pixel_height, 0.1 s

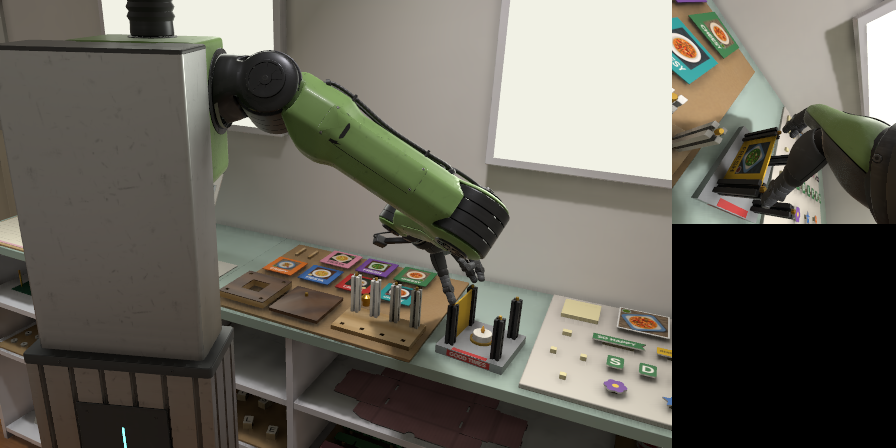R 268 555 1125, 43 86 -28, 62 -6 78, 94, tips 15 -8 124, 24 101 125, 6 102 126, -10 40 65. Base. Camera 685, 0 35 94, 100 -1 0

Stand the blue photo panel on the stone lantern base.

R463281139501500498500t500500500i500500500m500500500r500500500 B500500500
